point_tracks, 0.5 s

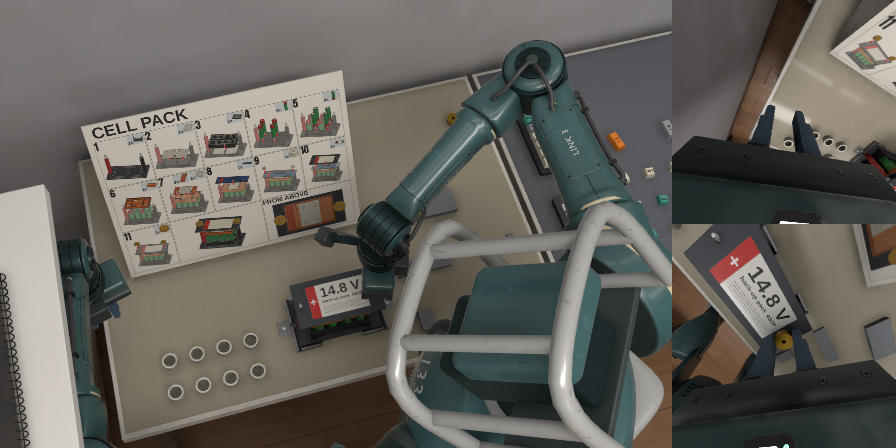R 62 98 1332, -2 44 90, 4 -90 44, 24. L -366 144 1289, -2 44 90, 86 -44 24, 26. Base. Camera 2144, 2 -44 -90
0: (378.4, 253.2, 1.224)
1: (372.9, 295.8, 1.322)
2: (373.4, 270.8, 1.341)
10: (82.5, 286.0, 1.182)
11: (116.0, 307.8, 1.295)
12: (88.7, 321.6, 1.284)
base: (0.000, 0.000, 0.000)

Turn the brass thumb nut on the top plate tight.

0: (377.7, 252.6, 1.224)
1: (367.5, 285.3, 1.330)
2: (378.6, 280.7, 1.334)
10: (82.2, 285.8, 1.181)
11: (115.7, 307.7, 1.294)
12: (88.5, 321.4, 1.283)
